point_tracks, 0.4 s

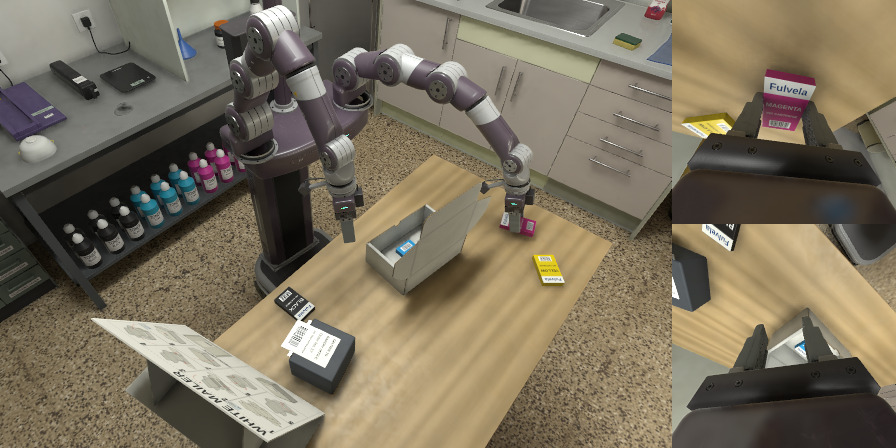R 31 15 1087, 13 76 63, -6 -63 77, 49. L 535 -9 1294, 26 73 63, 41 -68 61, 55. Base. Camera 993, -1 -67 -74
0: (341.4, 190.0, 1.012)
1: (348.4, 238.2, 1.061)
2: (346.2, 220.4, 1.114)
10: (515.6, 188.3, 1.218)
11: (517.6, 211.6, 1.316)
12: (513.5, 228.5, 1.271)
base: (0.000, 0.000, 0.000)

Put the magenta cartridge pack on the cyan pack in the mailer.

0: (341.0, 189.8, 1.012)
1: (348.1, 238.0, 1.061)
2: (345.9, 220.2, 1.114)
10: (499.3, 162.4, 1.181)
11: (504.1, 190.4, 1.273)
12: (495.2, 204.9, 1.234)
